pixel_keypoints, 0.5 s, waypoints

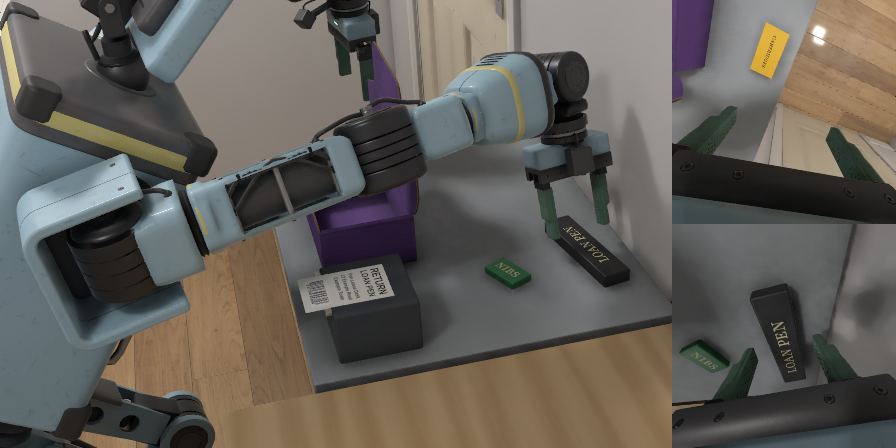R 341 -2 1519, 20 95 24, 94 -26 24, 68. L 35 -242 1812, 11 85 51, -32 -46 83, 110. Base. Camera 854, -11 -85 -51

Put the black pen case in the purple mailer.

R726399508721528511756513505 B500500500
